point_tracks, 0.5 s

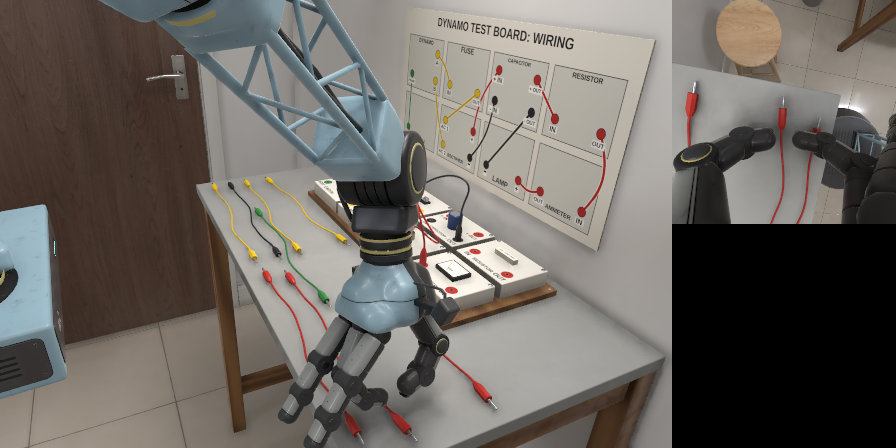R 69 209 619, 7 97 21, -85 17 -50, 18, tips 0 -22 158, 30 124 157, 0 20 160, -30 125 157. Camera 503, 0 -89 -46
0: (387.6, 302.4, 0.593)
1: (404.3, 390.2, 0.628)
2: (379.5, 400.8, 0.609)
3: (0.000, -0.022, 0.158)
4: (0.030, 0.124, 0.157)
5: (0.000, 0.020, 0.160)
6: (-0.030, 0.125, 0.157)

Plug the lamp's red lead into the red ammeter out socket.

0: (392.8, 315.4, 0.591)
1: (409.4, 403.1, 0.626)
2: (384.6, 414.0, 0.607)
